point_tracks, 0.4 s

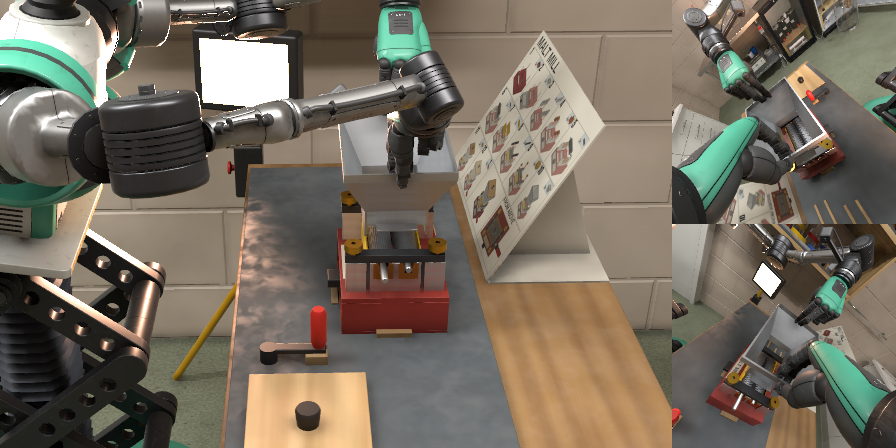R 85 -62 1341, -1 79 62, -3 -62 79, 0, tips 14 42 123, 24 54 126, 6 54 125, -10 43 56, -22 42 51. L 77 -176 1504, -1 83 56, -3 -56 83, 0, tips 15 -41 124, 21 -53 126, 9 -53 125, -10 -43 56, -22 -41 51. Base. Camera 858, 0 -87 -49
0: (405.6, 95.6, 1.267)
1: (400.9, 179.7, 1.333)
2: (399.7, 170.8, 1.349)
3: (0.014, 0.042, 0.123)
4: (0.024, 0.054, 0.126)
5: (0.006, 0.054, 0.125)
6: (-0.010, 0.043, 0.056)
7: (-0.022, 0.042, 0.051)
10: (391.4, 25.3, 1.437)
11: (387.2, 99.2, 1.512)
12: (388.3, 105.5, 1.495)
13: (0.015, -0.041, 0.124)
14: (0.021, -0.053, 0.126)
15: (0.009, -0.053, 0.125)
16: (-0.010, -0.043, 0.056)
17: (-0.022, -0.041, 0.051)
base: (0.000, 0.000, 0.000)

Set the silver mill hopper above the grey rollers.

0: (403.0, 84.7, 1.267)
1: (399.9, 172.7, 1.326)
2: (398.7, 164.7, 1.342)
3: (0.017, 0.065, 0.112)
4: (0.020, 0.039, 0.120)
5: (0.005, 0.041, 0.118)
6: (-0.011, 0.043, 0.056)
7: (-0.021, 0.042, 0.051)
10: (391.0, 25.6, 1.446)
11: (387.4, 101.9, 1.514)
12: (388.3, 107.4, 1.497)
13: (0.018, -0.067, 0.111)
14: (0.020, -0.036, 0.119)
15: (0.006, -0.042, 0.119)
